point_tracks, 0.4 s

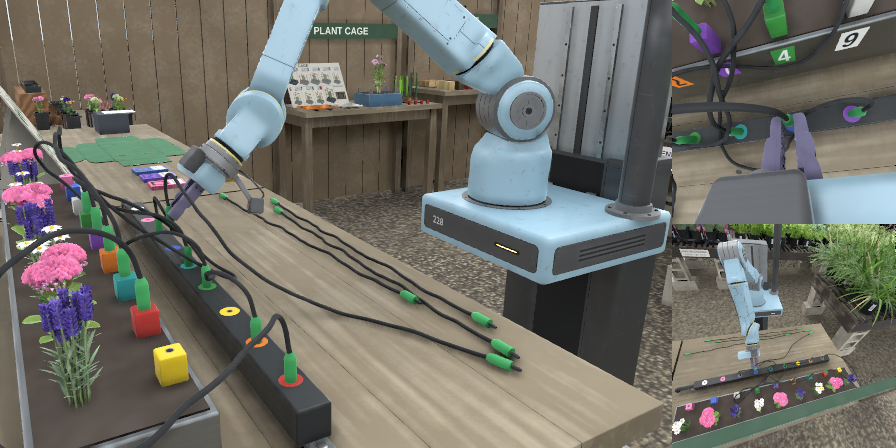R -244 -20 898, -63 77 -13, -50 -26 83, 10. Base. Camera 352, 0 -95 -30
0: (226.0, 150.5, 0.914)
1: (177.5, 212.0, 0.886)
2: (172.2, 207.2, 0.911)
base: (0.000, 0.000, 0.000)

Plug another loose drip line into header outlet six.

0: (226.4, 154.6, 0.917)
1: (177.6, 215.6, 0.892)
2: (174.1, 212.4, 0.909)
